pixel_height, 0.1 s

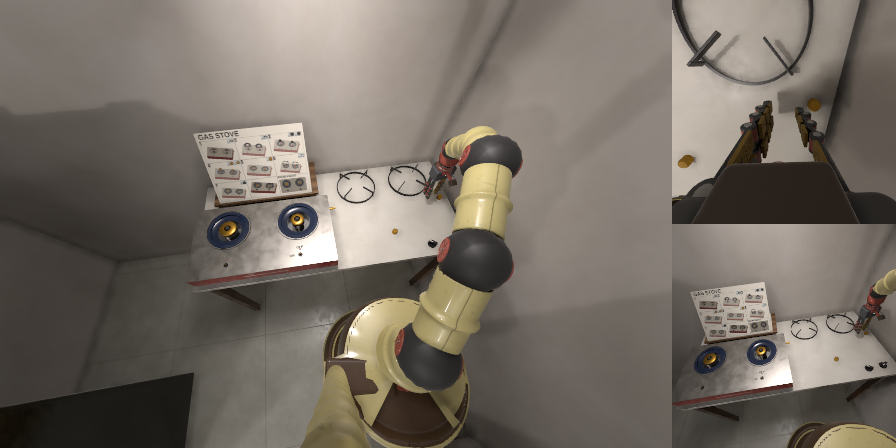R 467 886 661, 7 100 1, 96 -7 28, 37. Base. Camera 957, 0 88 48, 100 0 0

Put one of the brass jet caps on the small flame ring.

R440190062501504498500 B500500500
